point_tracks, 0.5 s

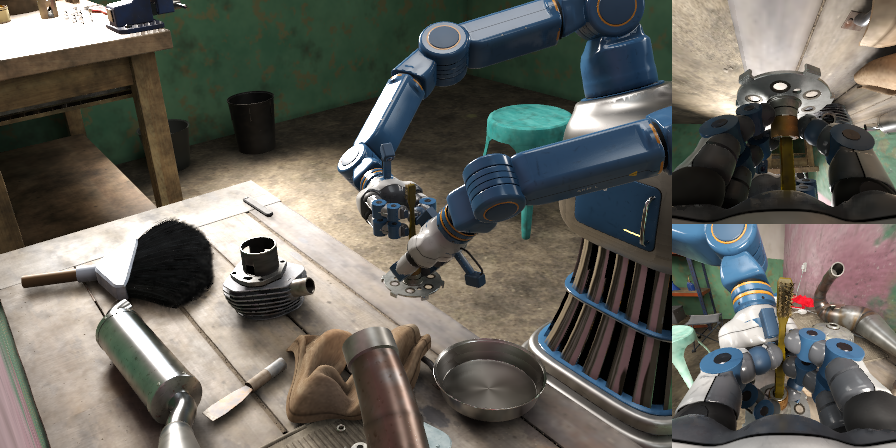R 109 -9 1051, 27 41 -87, -96 19 -21, 0, tips 0 -13 108, 15 10 112, -15 10 112. L 124 62 1073, -39 50 77, -72 36 -59, 16, tips 0 23 115, 15 -17 117, -15 -15 117. Camera 649, -8 -89 -44
0: (379.9, 188.4, 1.156)
1: (412.0, 216.1, 1.054)
2: (399.7, 218.6, 1.049)
3: (0.000, -0.013, 0.108)
4: (0.015, 0.010, 0.112)
5: (-0.015, 0.010, 0.112)
10: (454.2, 224.6, 0.980)
11: (406.6, 267.6, 1.062)
12: (421.6, 258.4, 1.083)
13: (0.000, 0.023, 0.115)
14: (0.015, -0.017, 0.117)
15: (-0.015, -0.015, 0.117)

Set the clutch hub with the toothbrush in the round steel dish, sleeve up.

0: (392.3, 196.3, 1.124)
1: (425.1, 226.1, 1.021)
2: (412.1, 228.6, 1.017)
3: (0.000, -0.007, 0.103)
4: (0.015, 0.005, 0.108)
5: (-0.015, 0.005, 0.109)
10: (471.8, 234.6, 0.949)
11: (423.0, 277.0, 1.033)
12: (431.5, 271.2, 1.047)
13: (0.000, 0.012, 0.109)
14: (0.010, -0.005, 0.110)
15: (-0.011, -0.009, 0.113)
